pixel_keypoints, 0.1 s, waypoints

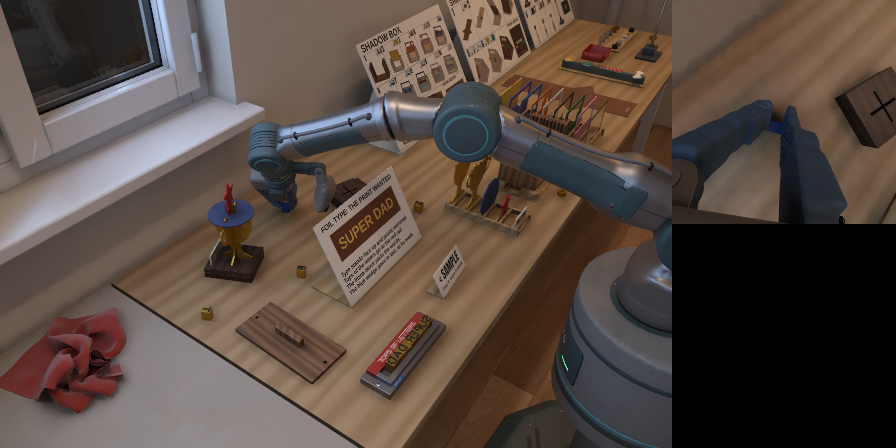R -106 -53 1340, 9 37 93, 99 8 -12, 15. Base. Camera 785, -1 -80 -60

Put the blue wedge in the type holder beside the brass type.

R444409473448444475456447476 B501500500
